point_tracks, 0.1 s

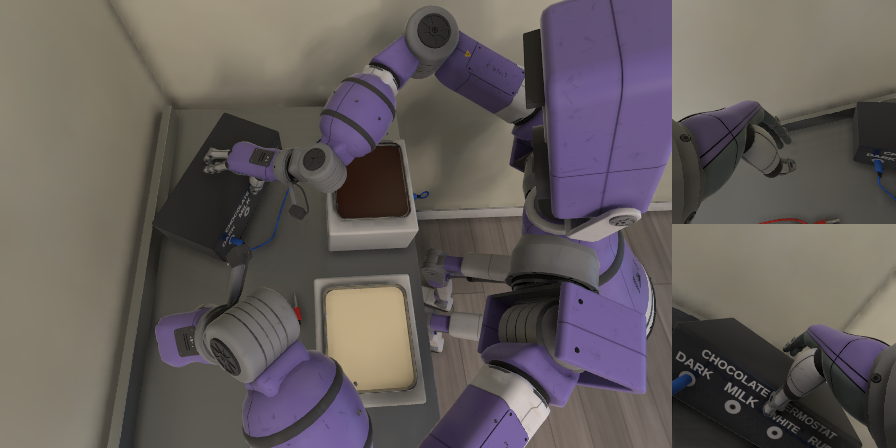R -209 -93 728, -50 18 85, -81 -44 -38, 89, tips 16 2 127, 24 104 125, 6 106 126, -10 40 66. L -198 143 530, -7 12 99, 96 -26 9, 24, tips 15 -28 125, 23 -67 126, 7 -67 125, -10 -40 66. Base. Camera 749, 3 -38 -93
0: (251.7, 158.6, 0.626)
1: (258.1, 190.5, 0.749)
2: (209.9, 165.0, 0.707)
3: (0.016, 0.002, 0.127)
4: (0.024, 0.104, 0.125)
5: (0.006, 0.106, 0.126)
6: (-0.010, 0.040, 0.066)
10: (173.1, 332.6, 0.411)
11: (218.7, 313.3, 0.532)
12: (189.7, 321.5, 0.528)
13: (0.015, -0.028, 0.125)
14: (0.023, -0.067, 0.126)
15: (0.007, -0.067, 0.125)
16: (-0.010, -0.040, 0.066)
base: (0.000, 0.000, 0.000)

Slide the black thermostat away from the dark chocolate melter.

0: (250.9, 156.8, 0.624)
1: (253.9, 187.1, 0.744)
2: (211.8, 164.4, 0.707)
3: (0.012, 0.009, 0.127)
4: (0.024, 0.106, 0.125)
5: (0.006, 0.107, 0.125)
10: (173.0, 332.1, 0.411)
11: (218.6, 313.0, 0.532)
12: (189.5, 321.2, 0.528)
